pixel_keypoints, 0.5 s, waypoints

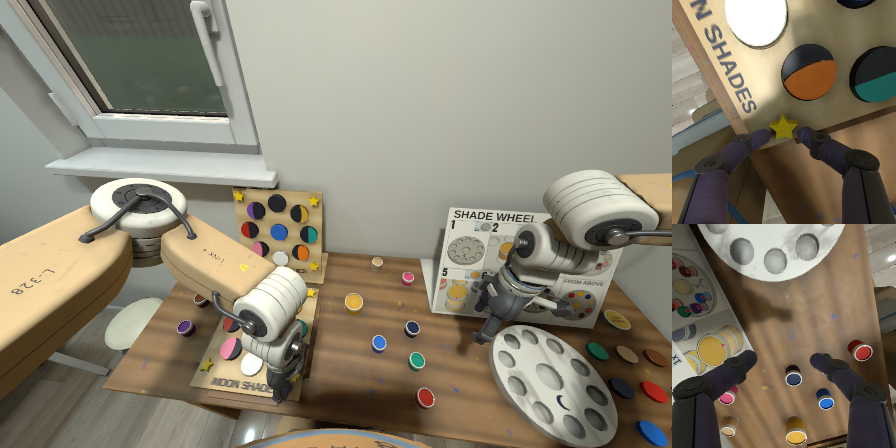R 302 205 475, 0 73 69, -50 60 -63, 52, tips 0 -35 146, 0 34 147. L -92 336 496, 0 72 69, 42 -63 65, 26, tips 0 22 146, 0 -21 147. Base. Camera 622, 0 -72 -69

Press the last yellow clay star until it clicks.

R670598501642623496638663505t500500500i500500500 L453678530466689528454726520t500501500i500500500 B500500499
